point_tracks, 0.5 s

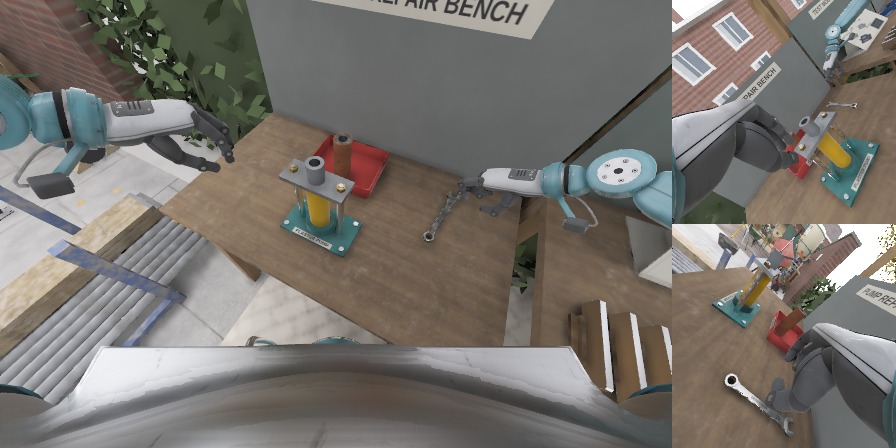R 324 -47 534, -15 42 90, -79 -60 14, 19, tips 17 23 107, 17 71 108, 7 44 74. L -198 -108 379, 31 31 90, -77 64 4, 13, tips 15 -33 125, 21 -61 126, 4 -61 125. Base. Head 0 58. Camera 593, 0 -53 -85
0: (514.3, 171.9, 0.427)
1: (477.8, 207.9, 0.532)
2: (463.5, 198.4, 0.537)
3: (0.017, 0.023, 0.107)
4: (0.017, 0.071, 0.108)
5: (0.007, 0.044, 0.074)
10: (141.0, 102.6, 0.272)
11: (211.0, 165.4, 0.380)
12: (225.5, 152.7, 0.378)
13: (0.015, -0.033, 0.125)
14: (0.021, -0.061, 0.126)
15: (0.004, -0.061, 0.125)
base: (0.000, 0.000, 0.000)
head: (-0.001, 1.014)

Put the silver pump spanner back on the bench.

0: (515.1, 171.9, 0.425)
1: (477.9, 208.1, 0.530)
2: (463.6, 198.5, 0.535)
3: (0.016, 0.023, 0.106)
5: (0.007, 0.044, 0.073)
10: (141.2, 102.5, 0.272)
11: (211.1, 165.3, 0.380)
12: (225.5, 152.6, 0.379)
15: (0.004, -0.062, 0.126)
